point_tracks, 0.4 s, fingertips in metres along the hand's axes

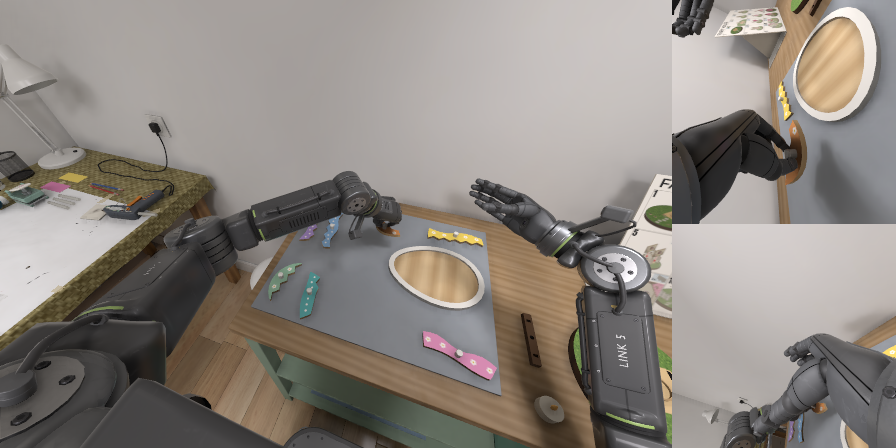R 272 -54 464, -93 -34 15, 32 -52 79, 81, tips 13 -10 103, 18 89 104, 3 90 105, -11 90 102, -24 88 86. L 130 1 678, 3 33 94, -100 6 1, 2, tips 13 -30 104, 13 -52 105, 5 -37 60, -9 -34 54, -18 -33 48. Base. Camera 562, 0 -71 -71
0: (550.7, 215.7, 0.446)
1: (486.6, 206.4, 0.424)
2: (478.5, 183.1, 0.504)
3 thumb: (0.013, -0.010, 0.103)
4 index: (0.018, 0.089, 0.104)
5 middle: (0.003, 0.090, 0.105)
6 ring: (-0.011, 0.090, 0.102)
7 little: (-0.024, 0.088, 0.086)
10: (391.6, 205.8, 0.565)
11: (379.3, 223.7, 0.678)
12: (387.4, 223.3, 0.678)
13 thumb: (0.013, -0.030, 0.104)
14 index: (0.013, -0.052, 0.105)
15 middle: (0.005, -0.037, 0.060)
16 ring: (-0.009, -0.034, 0.054)
17 little: (-0.018, -0.033, 0.048)
base: (0.000, 0.000, 0.000)

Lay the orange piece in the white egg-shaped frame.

0: (550.8, 215.7, 0.446)
1: (486.7, 206.4, 0.424)
2: (478.6, 183.1, 0.504)
10: (391.7, 216.8, 0.546)
11: (389.2, 234.5, 0.656)
12: (396.8, 236.8, 0.649)
13 thumb: (0.013, -0.031, 0.104)
14 index: (0.013, -0.051, 0.104)
